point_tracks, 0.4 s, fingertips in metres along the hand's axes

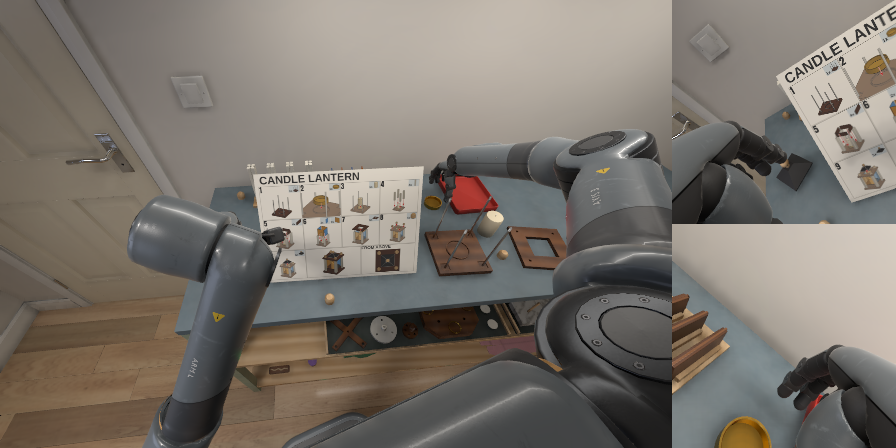R 348 -118 898, 0 65 76, -18 -75 64, 75, tips 17 1 123, 28 93 125, 6 93 125, -17 93 121. L -175 61 484, 0 65 76, 35 71 -61, 96, tips 17 13 122, 29 -106 123, 6 -107 125, -18 -107 121. Base. Camera 683, 0 -65 -76
0: (451.6, 157.5, 0.807)
1: (446.0, 197.5, 0.868)
2: (433.8, 178.5, 0.929)
3 thumb: (0.017, 0.001, 0.123)
4 index: (0.028, 0.093, 0.125)
5 middle: (0.006, 0.093, 0.125)
6 ring: (-0.017, 0.093, 0.121)
10: (214.3, 211.0, 0.393)
11: (241.6, 284.4, 0.448)
12: (233.1, 233.2, 0.519)
13 thumb: (0.017, 0.013, 0.122)
14 index: (0.029, -0.106, 0.123)
15 middle: (0.006, -0.107, 0.125)
16 ring: (-0.018, -0.107, 0.121)
base: (0.000, 0.000, 0.000)

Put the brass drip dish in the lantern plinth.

0: (446.9, 163.3, 0.826)
1: (441.8, 202.1, 0.886)
2: (430.0, 183.1, 0.948)
10: (214.2, 211.1, 0.393)
11: (241.5, 284.4, 0.448)
12: (233.0, 233.2, 0.519)
